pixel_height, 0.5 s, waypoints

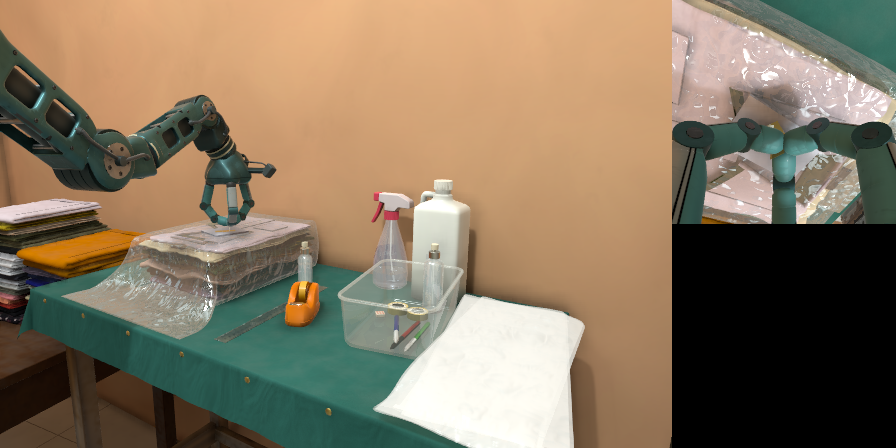R -226 220 1027, 0 100 0, -64 0 -77, 0, tips 0 -9 137, 7 4 136, -8 4 137. Camera 351, 0 21 98, 100 0 0

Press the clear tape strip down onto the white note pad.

R229226129501492500499t500501499i499499500m501500499
